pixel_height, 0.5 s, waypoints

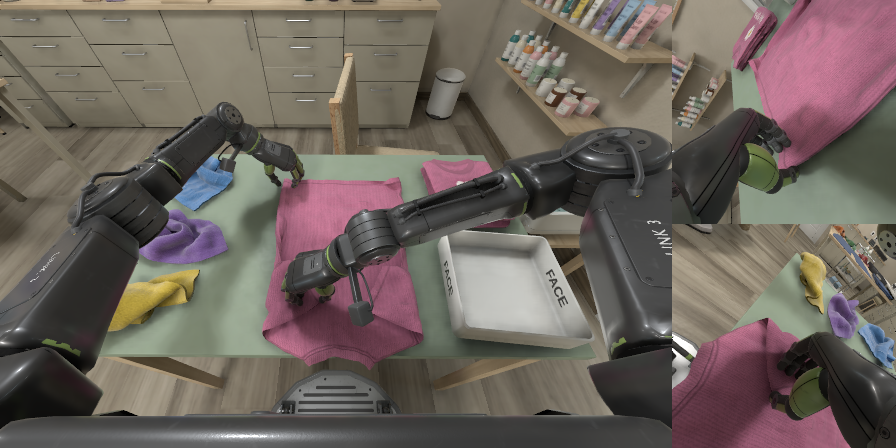R -50 500 198, 1 100 0, -100 1 2, 30, tips 14 24 124, 21 69 125, 4 69 125, -13 70 122, -28 72 110. L -142 502 540, 0 99 17, -100 -1 1, 27, tips 15 -26 125, 21 -68 126, 4 -68 126, -13 -69 122, -28 -71 109. Base. Head 0 52. Camera 523, 0 79 61, 100 0 0

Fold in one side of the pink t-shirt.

R310299018500500500501t500500500i500499500m500499500r500500500l500500500 L285183016500500500501t499499500i500500500m500500500r500500500l500500500 B500500500
